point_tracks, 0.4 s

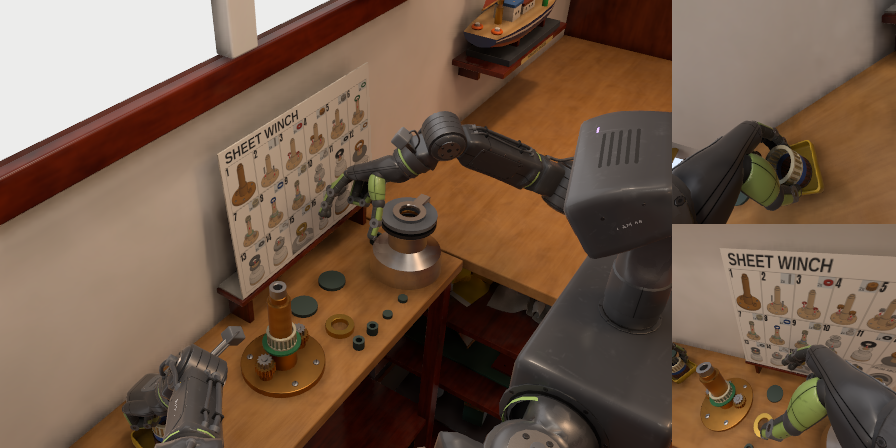R 23 -5 1254, -35 92 16, -78 -38 51, 88, tips 15 -5 124, 24 98 126, 7 99 126, -10 41 66, -22 39 59. L -268 316 1128, 0 79 61, 86 31 -40, 45, tips 15 -13 124, 24 -73 125, 6 -72 125, -10 -40 61, -21 -40 55. Base. Camera 979, 0 -79 -61
0: (372.2, 155.8, 1.235)
1: (372.8, 231.8, 1.227)
2: (324.3, 208.7, 1.282)
3: (0.015, -0.005, 0.124)
4: (0.024, 0.098, 0.126)
5: (0.007, 0.099, 0.126)
6: (-0.010, 0.041, 0.066)
7: (-0.022, 0.039, 0.059)
10: (153.9, 372.3, 1.054)
11: (181.5, 431.5, 1.115)
12: (150.2, 414.1, 1.141)
13: (0.015, -0.013, 0.124)
14: (0.024, -0.073, 0.125)
15: (0.006, -0.072, 0.125)
16: (-0.010, -0.040, 0.061)
17: (-0.021, -0.040, 0.055)
base: (0.000, 0.000, 0.000)

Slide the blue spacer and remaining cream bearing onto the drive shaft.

0: (411.3, 134.3, 1.306)
1: (408.7, 205.1, 1.286)
2: (361.6, 184.0, 1.342)
4: (0.024, 0.098, 0.125)
5: (0.007, 0.100, 0.126)
6: (-0.010, 0.041, 0.065)
7: (-0.022, 0.040, 0.059)
10: (153.3, 355.9, 1.037)
11: (177.2, 415.4, 1.100)
12: (153.9, 401.0, 1.122)
13: (0.016, -0.024, 0.123)
14: (0.023, -0.067, 0.124)
15: (0.006, -0.066, 0.124)
16: (-0.010, -0.041, 0.057)
17: (-0.021, -0.040, 0.052)
